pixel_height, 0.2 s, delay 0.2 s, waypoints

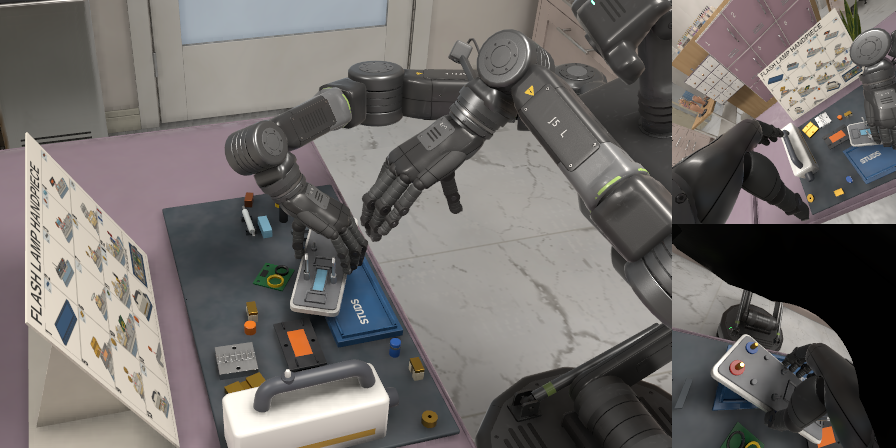R 11 880 1098, 0 100 0, 99 0 -16, 70, tips 15 6 125, 22 90 125, 4 91 125, -12 87 121, -28 87 109. L 117 647 895, 0 100 0, 94 0 33, 96, tips 15 12 123, 21 -106 124, 4 -106 125, -13 -107 122, -28 -104 102. Camera 950, 2 60 80, 100 -3 0

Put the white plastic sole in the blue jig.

R344263063500455500486t501536494i499478499m499491500r500497500 L412212303500500500500
